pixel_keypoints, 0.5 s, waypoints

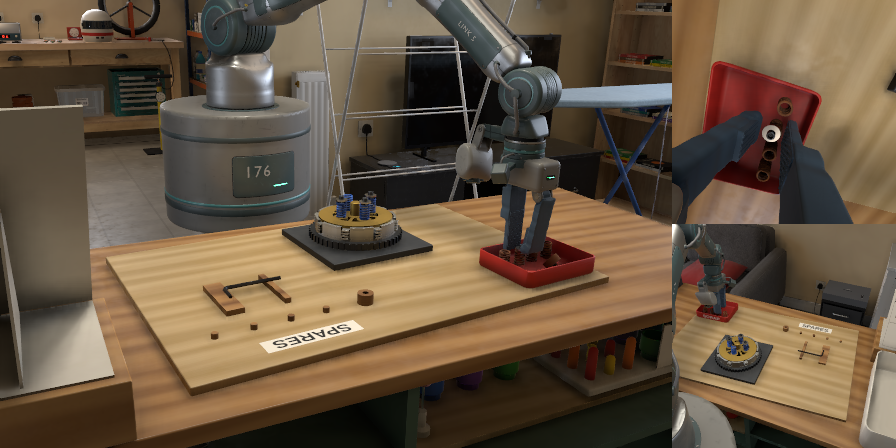R 298 31 1115, -1 95 31, -51 -28 82, 27. Base. Camera 431, 1 -95 -32

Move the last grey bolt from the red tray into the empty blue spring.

R684428500688539500667527500 B500500501
